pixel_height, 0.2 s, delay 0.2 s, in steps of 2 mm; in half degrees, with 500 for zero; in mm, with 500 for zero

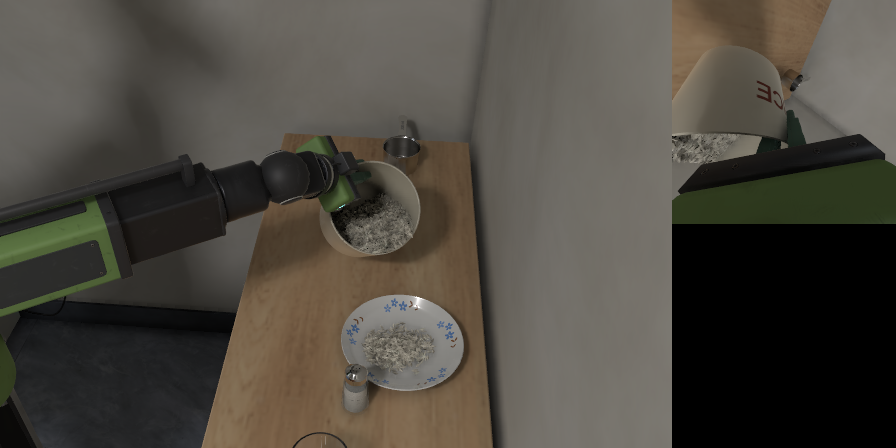R 40 733 969, 44 51 74, -44 -59 68, 12. Camera 1719, 0 66 75, 100 0 0

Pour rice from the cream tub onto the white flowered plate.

R336162479469481481489
